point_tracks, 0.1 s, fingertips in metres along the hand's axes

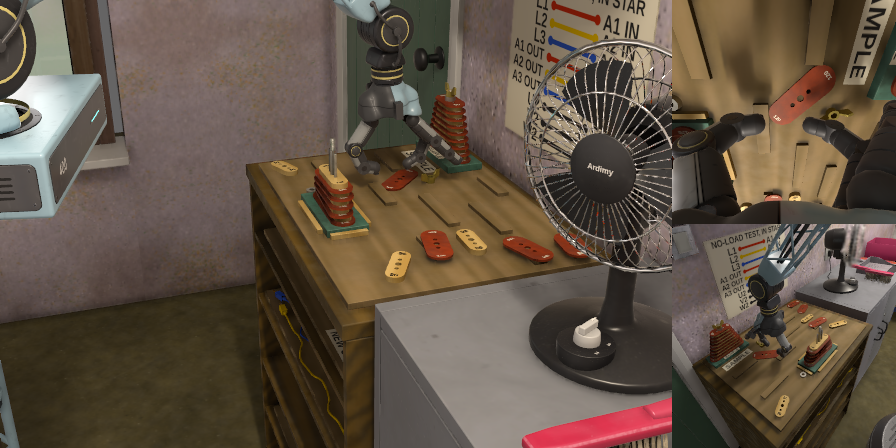R 108 -107 1635, 7 90 43, 96 -18 21, 46, tips 0 -35 158, 30 125 157, 0 34 160, -30 123 158. Camera 642, -1 -91 -42
0: (387.8, 109.2, 1.583)
1: (374.3, 171.0, 1.628)
2: (406.5, 165.5, 1.642)
3 thumb: (0.000, -0.035, 0.158)
4 index: (0.030, 0.125, 0.157)
5 middle: (0.000, 0.034, 0.160)
6 ring: (-0.030, 0.123, 0.158)

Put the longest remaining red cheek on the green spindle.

0: (389.0, 108.4, 1.586)
1: (373.9, 168.8, 1.637)
2: (407.9, 166.7, 1.636)
6 ring: (-0.030, 0.125, 0.158)
